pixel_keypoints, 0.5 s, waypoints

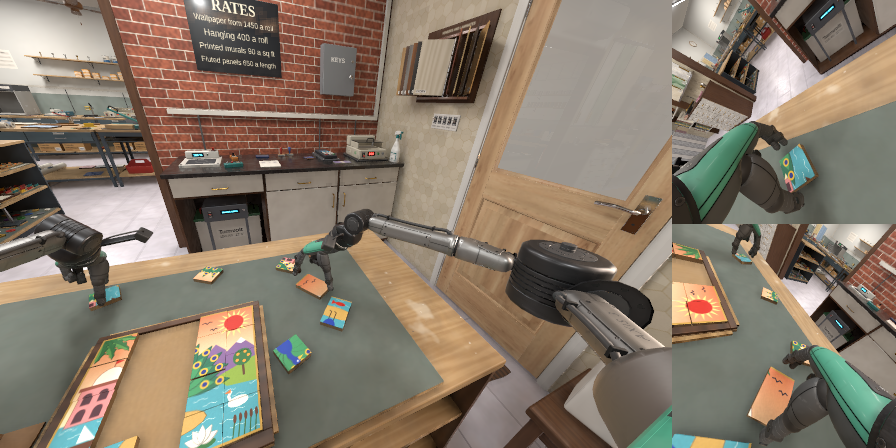R -63 148 615, -11 92 37, -85 -28 44, 96, tips 15 -10 124, 23 103 125, 6 103 126, -10 40 66, -21 39 60. L -574 160 546, -18 92 34, 69 36 -63, 72, tips 15 -3 124, 23 -90 126, 6 -91 125, -10 -40 66, -22 -39 59. Base. Camera 467, 5 -88 -47

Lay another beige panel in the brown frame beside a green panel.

R480529512493598515462576507t500503501i500498500m500498500r500500501l500500500 L256531500266613495265580504t500500500i500500500m500500500r500500500l500500500 B500500500
